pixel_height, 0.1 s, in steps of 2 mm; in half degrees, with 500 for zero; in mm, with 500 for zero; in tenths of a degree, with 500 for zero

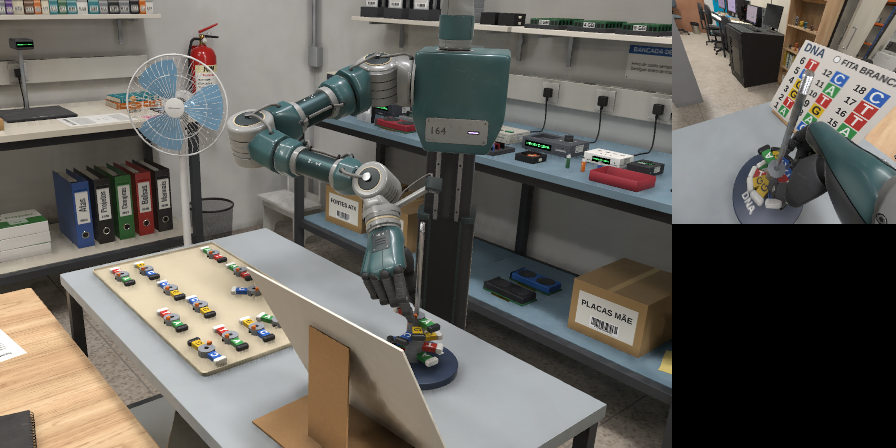R 136 495 1003, 40 91 -14, -31 -1 -95, 24, tips 15 20 125, 15 74 125, 6 43 74, -10 40 66, -21 39 59. Base. Camera 1457, 1 33 94, 100 -2 0

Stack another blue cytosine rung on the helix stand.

R390291492500500500499t500500500i500500500m500500500r500500500l500500500 B500500500
